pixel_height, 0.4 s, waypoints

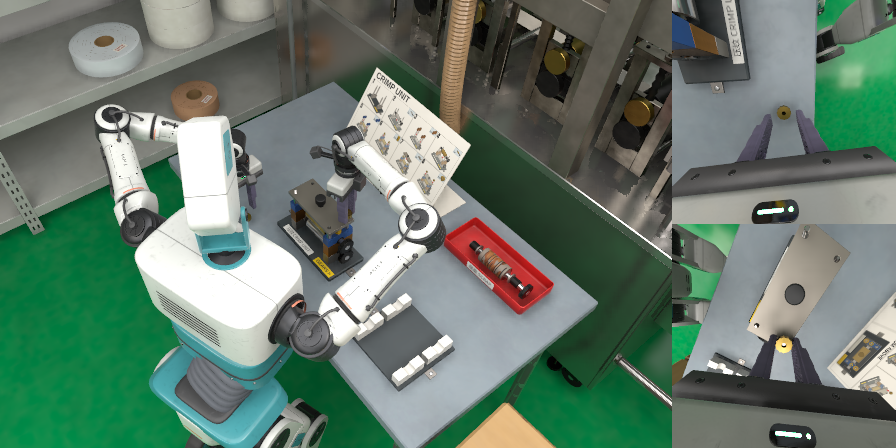R 34 1245 1065, 0 100 0, 51 0 86, 29. L -262 1370 1189, 0 100 0, -74 0 -67, 45. Base. Camera 1422, 0 77 64, 100 0 0

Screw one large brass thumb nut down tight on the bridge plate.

R346213177500604500472 L244207053 B500500500
